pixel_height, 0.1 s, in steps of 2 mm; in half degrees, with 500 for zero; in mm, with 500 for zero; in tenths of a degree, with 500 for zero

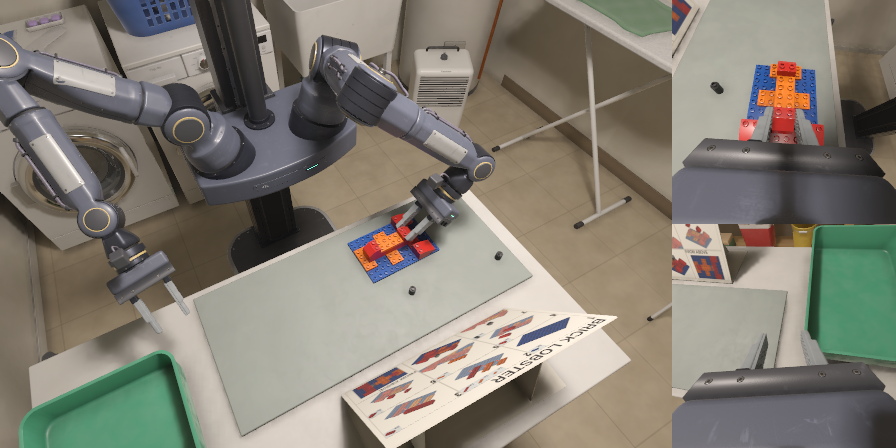R -337 751 326, 49 64 -59, -77 0 -63, 47. L 151 835 583, -65 68 -34, -47 0 88, 30. Base. Camera 1748, -2 81 59, 100 2 0

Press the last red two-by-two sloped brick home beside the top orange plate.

R170317498 L405229456500500499517 B500500500
